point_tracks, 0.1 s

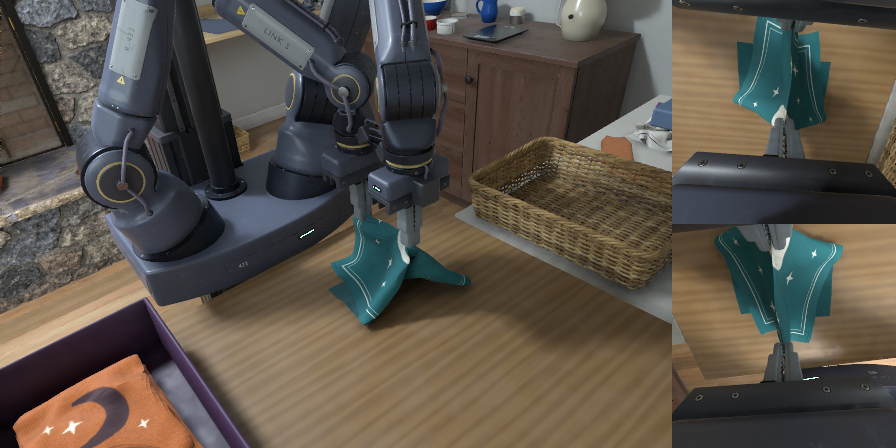R 45 -22 827, 10 82 56, -82 38 -42, 2. L 112 19 737, 10 83 55, 83 -38 42, 2. Base. Camera 558, -10 -83 -55
0: (356.1, 145.2, 0.760)
1: (366.7, 207.7, 0.832)
2: (356.3, 212.5, 0.823)
10: (408.0, 164.6, 0.671)
11: (414.9, 233.1, 0.742)
12: (403.8, 238.7, 0.733)
base: (0.000, 0.000, 0.000)

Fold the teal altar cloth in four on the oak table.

0: (356.1, 142.8, 0.758)
1: (366.4, 205.8, 0.830)
2: (356.5, 210.4, 0.821)
10: (408.1, 162.2, 0.669)
11: (415.1, 230.9, 0.740)
12: (403.8, 236.7, 0.731)
